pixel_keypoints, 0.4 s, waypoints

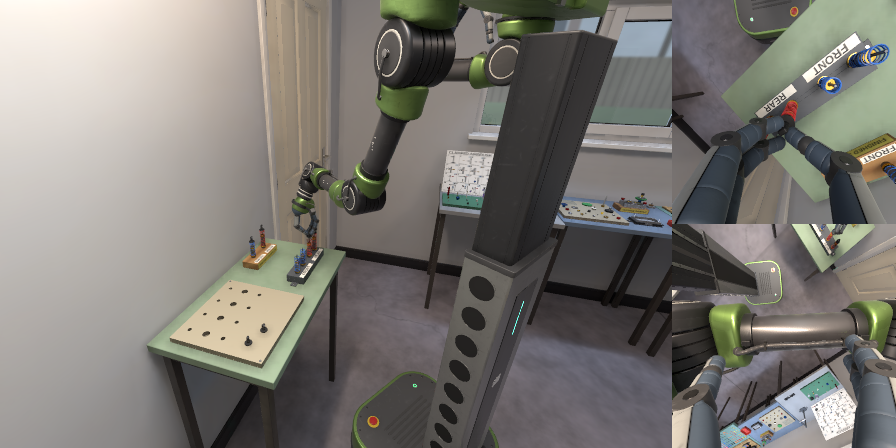R 402 -567 960, -2 90 43, -63 -34 70, 126, tips 0 -75 146, 12 74 147, -12 74 147. L -112 28 1256, 12 86 49, -87 33 -37, 0, tips 0 9 145, 12 -9 147, -12 -5 145. Base. Camera 1537, 2 -90 -43

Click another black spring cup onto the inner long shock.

R637154500652222500608226500 L466471502t500496499i500505498m500500500 B500500500
